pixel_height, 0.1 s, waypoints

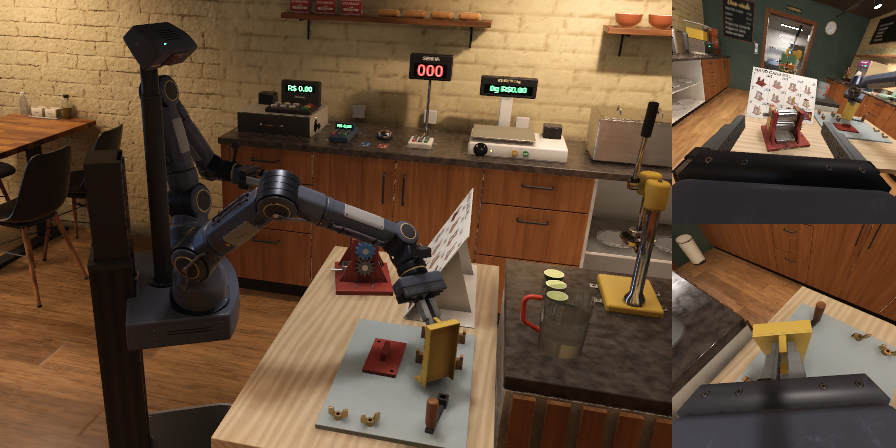R 242 728 1266, 34 64 -69, -90 0 -44, 10. L -181 620 1965, 94 7 -34, -33 -11 -94, 110. Base. Camera 886, 1 36 93, 100 -3 0

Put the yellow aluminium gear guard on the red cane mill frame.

R431305194500471499490 L272180266500500500500 B500500500
